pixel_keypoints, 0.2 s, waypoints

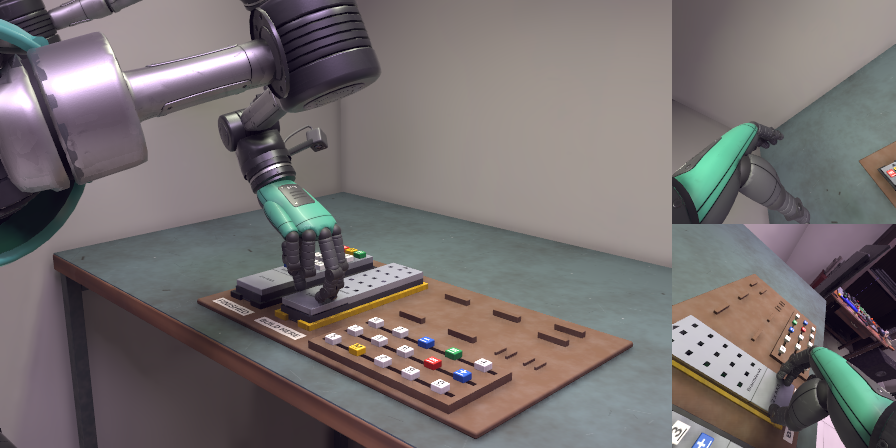R -28 79 963, 1 96 27, 68 19 -71, 34, tips 15 21 125, 24 71 126, 7 68 126, -10 41 66, -22 39 59. L -62 -229 1217, 1 97 26, -71 19 -67, 96, tips 15 12 123, 21 -106 124, 4 -106 125, -13 -107 122, -28 -104 102. Base. Camera 378, -1 -96 -26

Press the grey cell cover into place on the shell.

R475454500467585495487596505t500510500i500492500m500495500r500500500l500500500 L459172500
